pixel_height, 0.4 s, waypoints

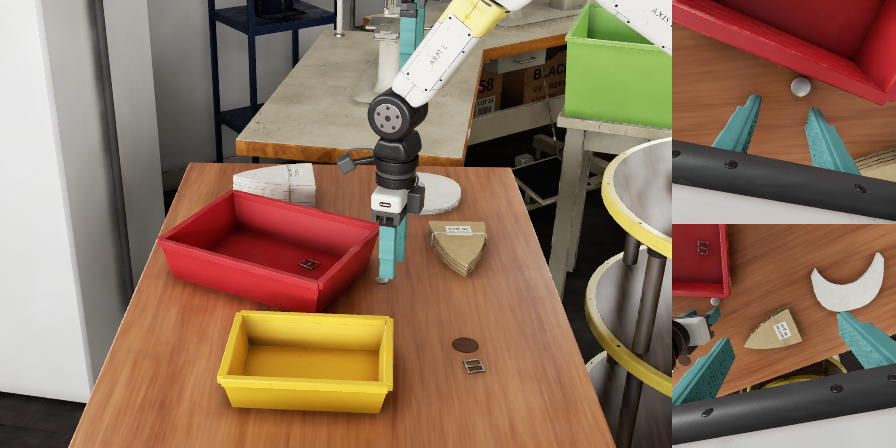R 131 443 1506, 0 100 0, 20 0 98, 110. L 98 728 1302, 0 100 0, 32 0 95, 49. Camera 777, 0 45 89, 100 -1 0

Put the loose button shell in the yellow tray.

R410056334 L382270018500524500500
